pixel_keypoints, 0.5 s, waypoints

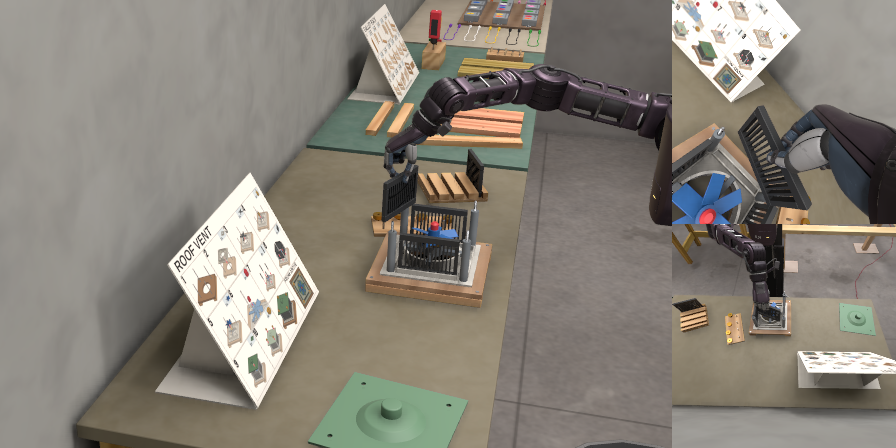R 141 -102 1921, 2 91 41, -100 -1 8, 2, tips 18 31 105, 14 48 104, 3 43 103, -8 34 56, -17 33 50. Base. Camera 951, 2 -90 -43

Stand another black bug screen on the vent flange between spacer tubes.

R563357504566434505559435503t497524489i502487495m501490494r500500500l500500500 B500500500
